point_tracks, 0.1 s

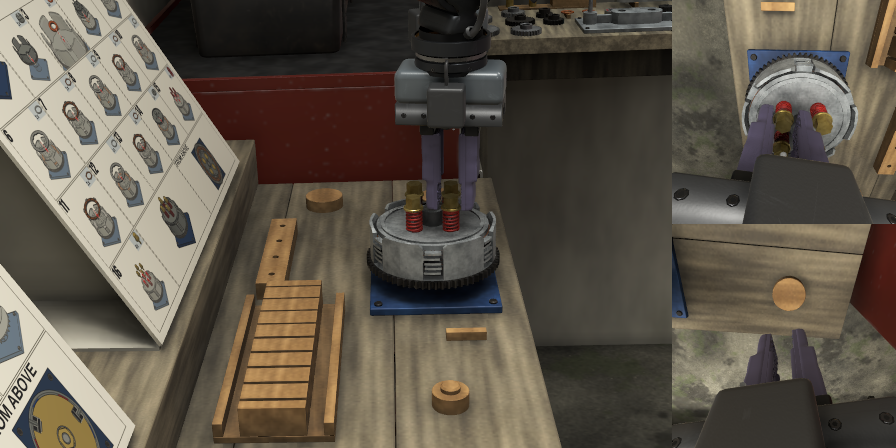R 131 -129 1163, 5 92 40, -22 -38 90, 17. L 107 -30 971, 4 92 40, -98 -4 21, 21. Base. Camera 468, -5 -92 -40
0: (451.3, 1.0, 1.116)
1: (456.9, 112.7, 1.147)
2: (446.4, 103.6, 1.180)
10: (449.1, 66.3, 0.923)
11: (427.5, 190.6, 0.975)
12: (471.0, 192.2, 0.967)
base: (0.000, 0.000, 0.000)

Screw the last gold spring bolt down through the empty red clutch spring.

0: (451.4, 1.1, 1.116)
1: (457.0, 112.7, 1.147)
2: (446.6, 103.7, 1.180)
10: (449.2, 66.4, 0.923)
11: (438.6, 191.2, 0.973)
12: (460.0, 192.0, 0.968)
